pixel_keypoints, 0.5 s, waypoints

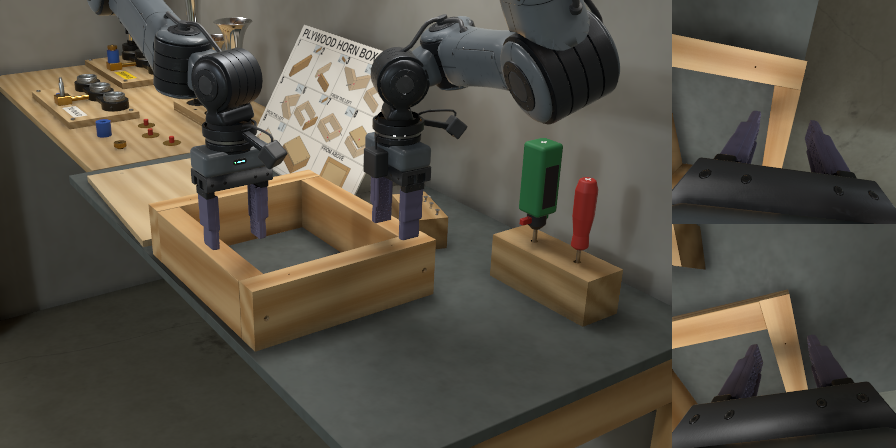R 84 -4 1236, 0 91 41, 51 35 -79, 58. L -135 12 1164, 0 92 39, -84 21 -49, 58. Base. Camera 612, 0 -92 -40

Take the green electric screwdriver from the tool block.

R582340495570447498582477490 L396399503376536503427516503
